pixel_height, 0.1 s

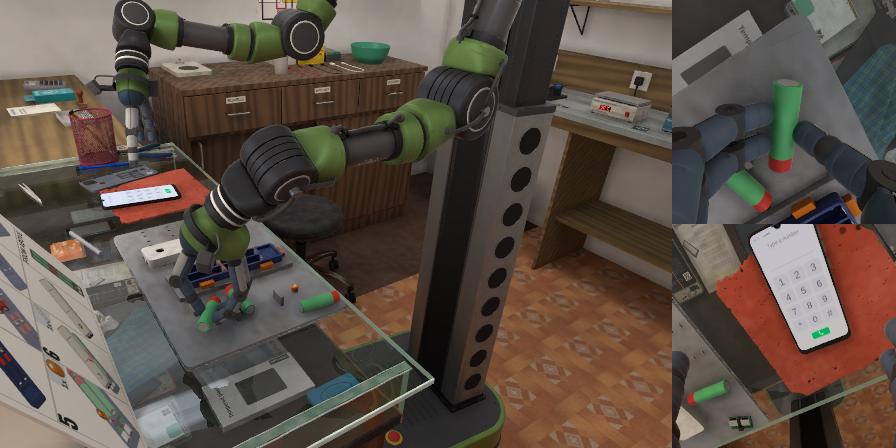R -383 355 963, -2 100 -2, -17 2 99, 126, tips 0 -75 146, 12 74 147, -12 74 147. L -158 441 556, -12 99 -8, -99 -12 5, 12, tips 0 14 144, 12 -15 146, -12 -15 146. Base. Camera 488, 2 47 88, 100 -5 0

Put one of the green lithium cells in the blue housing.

R140144134500500500500 L205280066471528531488t500487495i500511496m500511496 B500500500
